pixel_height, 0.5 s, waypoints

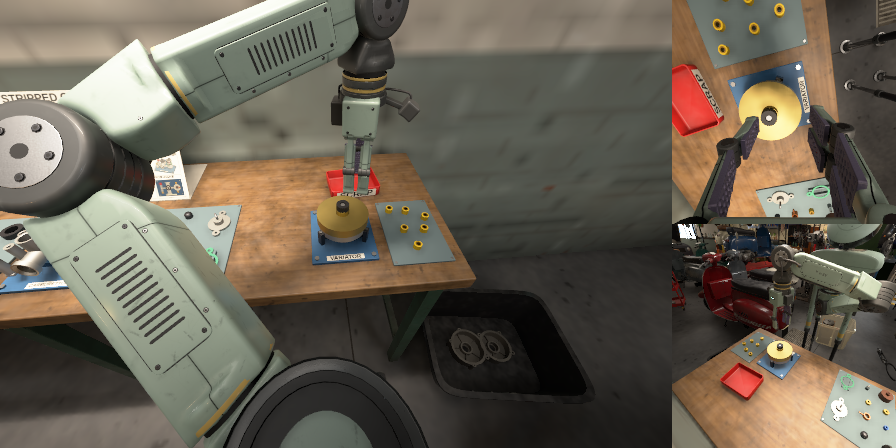R 41 272 390, 0 100 0, -15 0 -99, 54. Base. Head -5 46. Camera 483, 0 72 69, 100 0 0

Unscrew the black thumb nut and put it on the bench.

R342193140500418500492 B500500500
